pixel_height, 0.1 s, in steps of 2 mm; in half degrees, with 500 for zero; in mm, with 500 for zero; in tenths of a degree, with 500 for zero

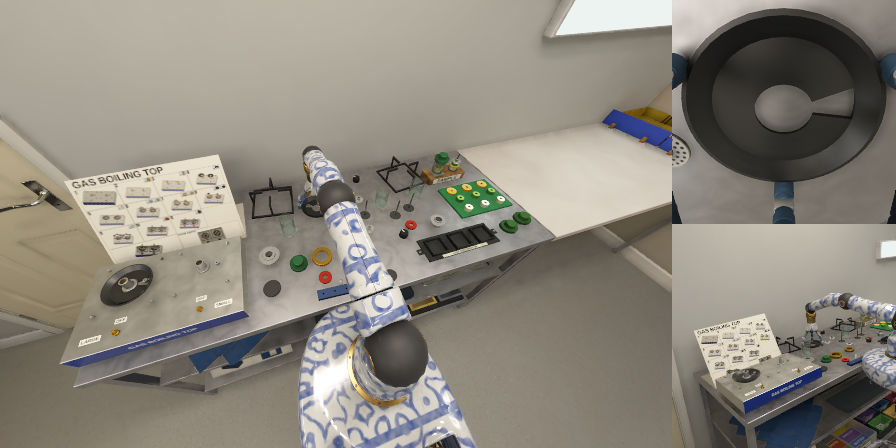R -84 717 701, 0 100 0, -56 0 83, 135, tips 0 -76 146, 66 38 147, -64 37 146. Base. Camera 1595, 0 77 64, 100 0 0

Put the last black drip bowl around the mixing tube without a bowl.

R316204439500500500483t500507502i489493503m512493503 B500500500
